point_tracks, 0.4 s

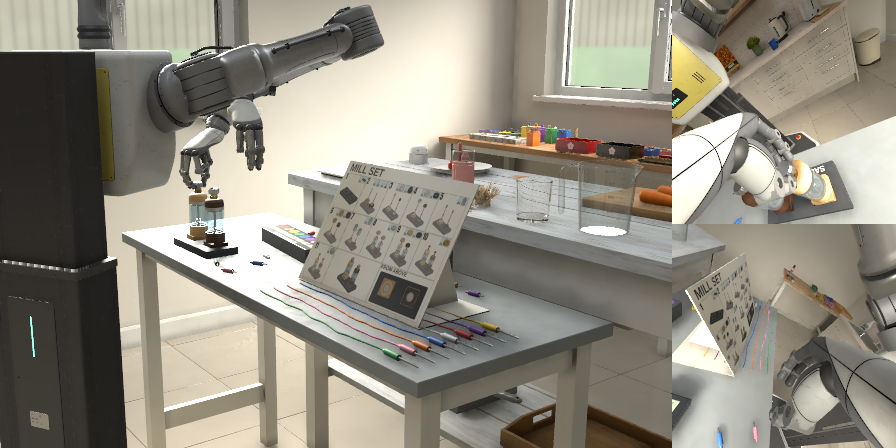R -194 -144 1898, 1 98 22, 25 21 -95, 38, tips 14 23 134, 25 78 135, 7 78 135, -11 43 71. L -370 -110 2168, 1 98 22, 65 -17 74, 20, tips 16 -32 134, 26 -67 135, 6 -69 135, -11 -47 60. Base. Camera 529, 0 -98 -22
0: (250.4, 109.6, 1.872)
1: (250.0, 159.6, 1.926)
2: (253.8, 163.0, 1.871)
3: (0.014, 0.023, 0.134)
4: (0.025, 0.078, 0.135)
5: (0.007, 0.078, 0.135)
6: (-0.011, 0.043, 0.071)
10: (194.3, 136.9, 2.142)
11: (202.0, 180.8, 2.182)
12: (190.4, 182.8, 2.153)
13: (0.016, -0.032, 0.134)
14: (0.026, -0.067, 0.135)
15: (0.006, -0.069, 0.135)
16: (-0.011, -0.047, 0.060)
base: (0.000, 0.000, 0.000)

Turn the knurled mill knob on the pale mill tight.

0: (250.5, 109.6, 1.872)
1: (250.1, 159.6, 1.926)
2: (253.9, 163.1, 1.870)
6: (-0.011, 0.044, 0.071)
10: (194.4, 136.5, 2.141)
11: (202.6, 180.4, 2.183)
12: (189.8, 182.6, 2.151)
13: (0.015, -0.030, 0.133)
14: (0.026, -0.069, 0.135)
15: (0.006, -0.072, 0.135)
16: (-0.011, -0.046, 0.060)
